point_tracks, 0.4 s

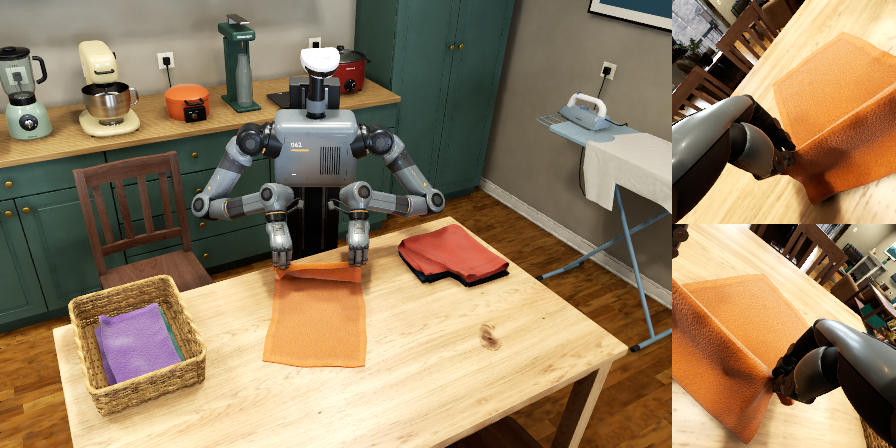R -164 125 1783, -4 85 53, 24 52 -82, 1, tips 15 36 124, 24 52 125, 6 56 126, -13 47 121. L 56 122 1798, -3 85 52, -6 -52 85, 0, tips 16 -39 123, 24 -53 125, 6 -52 125, -13 -47 121. Base. Camera 1915, 3 -85 -53
0: (283.3, 230.5, 1.720)
1: (283.1, 260.2, 1.791)
2: (284.2, 264.1, 1.774)
3: (0.015, 0.036, 0.124)
4: (0.024, 0.052, 0.125)
5: (0.006, 0.056, 0.126)
6: (-0.013, 0.047, 0.121)
10: (354.1, 229.3, 1.735)
11: (352.1, 259.1, 1.806)
12: (352.7, 262.7, 1.789)
13: (0.016, -0.039, 0.123)
14: (0.024, -0.053, 0.125)
15: (0.006, -0.052, 0.125)
16: (-0.013, -0.047, 0.121)
base: (0.000, 0.000, 0.000)

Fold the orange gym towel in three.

0: (283.4, 239.3, 1.766)
1: (283.2, 268.1, 1.837)
2: (284.2, 271.7, 1.820)
3: (0.022, 0.072, 0.106)
4: (0.022, 0.031, 0.115)
5: (0.006, 0.043, 0.119)
10: (352.6, 238.0, 1.780)
11: (350.8, 266.8, 1.851)
12: (351.3, 270.4, 1.833)
13: (0.021, -0.070, 0.107)
14: (0.022, -0.033, 0.115)
15: (0.006, -0.040, 0.119)
